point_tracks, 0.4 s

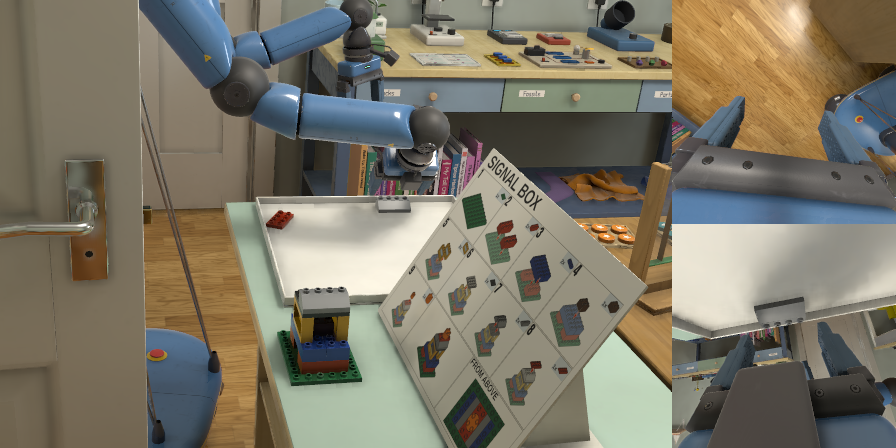R 116 -72 1692, -17 39 91, -98 0 -18, 82. L 60 -257 2040, 7 91 41, -70 34 -62, 94. Base. Camera 673, 7 -91 -41
0: (411.3, 156.5, 1.583)
1: (421.8, 185.4, 1.701)
2: (369.5, 184.9, 1.683)
10: (357.9, 59.1, 1.991)
11: (343.9, 117.2, 2.004)
12: (378.1, 104.4, 2.076)
base: (0.000, 0.000, 0.000)

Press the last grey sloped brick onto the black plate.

0: (410.5, 159.5, 1.586)
1: (421.3, 187.5, 1.704)
2: (369.1, 187.5, 1.686)
10: (357.9, 59.1, 1.991)
11: (343.9, 117.2, 2.004)
12: (378.0, 104.4, 2.075)
